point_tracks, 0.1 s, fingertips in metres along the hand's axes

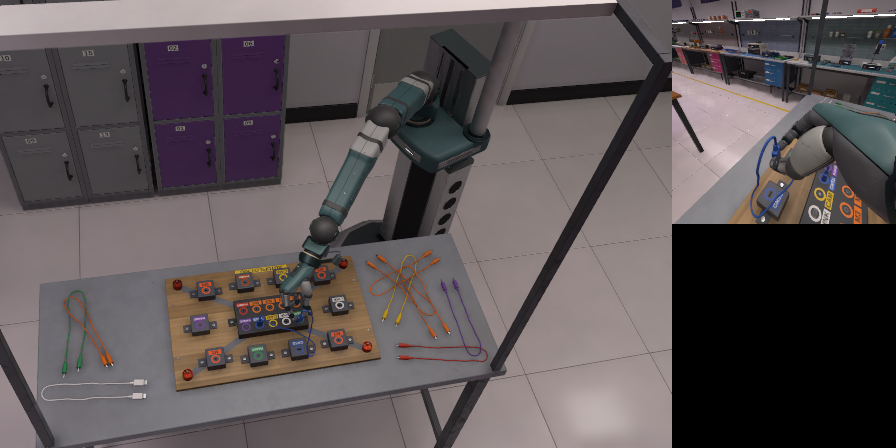R -98 243 1939, 14 96 24, -90 23 -36, 5, tips 13 33 124, 16 61 125, 7 44 65. Base. Camera 1846, 10 -63 -77
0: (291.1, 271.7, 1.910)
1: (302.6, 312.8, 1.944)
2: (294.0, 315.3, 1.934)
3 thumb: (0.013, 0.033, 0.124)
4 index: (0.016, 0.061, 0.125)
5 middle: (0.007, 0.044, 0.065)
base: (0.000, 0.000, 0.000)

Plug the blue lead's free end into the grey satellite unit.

0: (290.6, 271.9, 1.911)
1: (301.3, 313.2, 1.943)
2: (294.4, 315.2, 1.936)
3 thumb: (0.014, 0.037, 0.123)
4 index: (0.017, 0.056, 0.124)
5 middle: (0.007, 0.045, 0.065)
base: (0.001, 0.000, -0.002)
